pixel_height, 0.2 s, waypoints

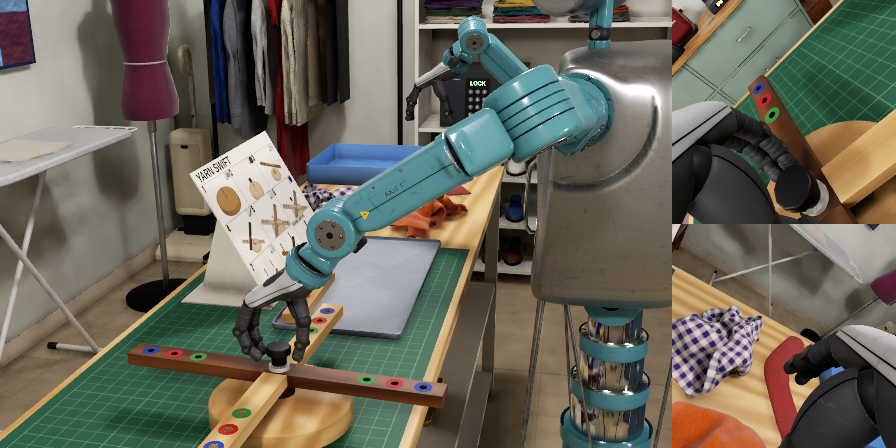R 216 348 1944, 0 100 0, -77 0 63, 96, tips 15 -12 123, 21 106 124, 4 106 125. L -96 515 1047, 3 100 1, 96 -3 -30, 42, tips 15 -19 124, 23 -76 125, 7 -76 125. Base. Camera 624, -1 30 95, 100 3 0

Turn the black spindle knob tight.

R429117276 L277349110501478500501t500500500i500500500m500500500 B500500500
